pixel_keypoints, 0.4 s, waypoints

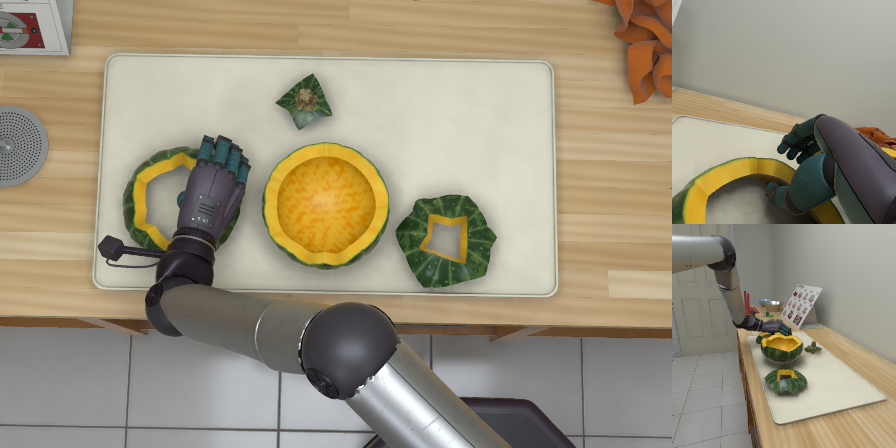R -187 -88 1425, -8 -47 88, 43 -81 -39, 39, tips 15 20 124, 21 74 126, 4 74 125, -12 74 122, -28 76 109. Base. Camera 1425, 0 -17 -99

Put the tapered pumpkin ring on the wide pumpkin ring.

R365463503362428501374384504t500504500i500493500m500495500r500495500l500495500 B500500500
